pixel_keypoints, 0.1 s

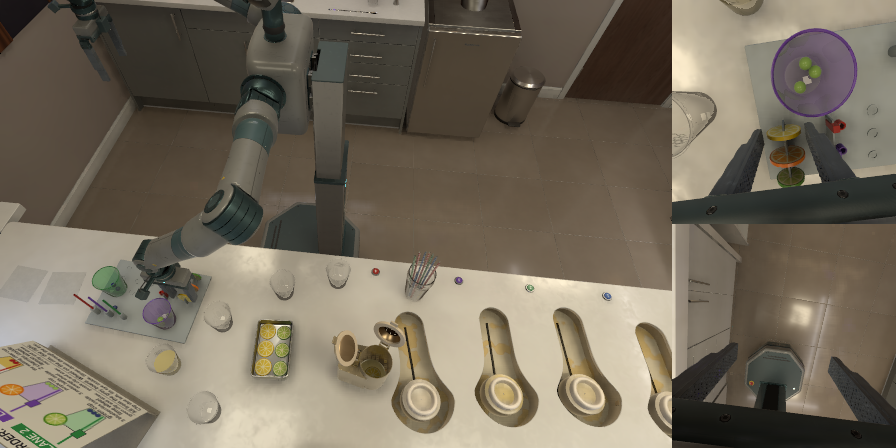R -749 -538 1310, -1 55 83, 9 -83 55, 128. L -477 224 1216, -1 55 84, -98 -16 10, 58. Base. Camera 1202, 1 -55 -83

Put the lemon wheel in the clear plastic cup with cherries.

R261210500269282500287242500 L335582509337604508360610508 B500500500
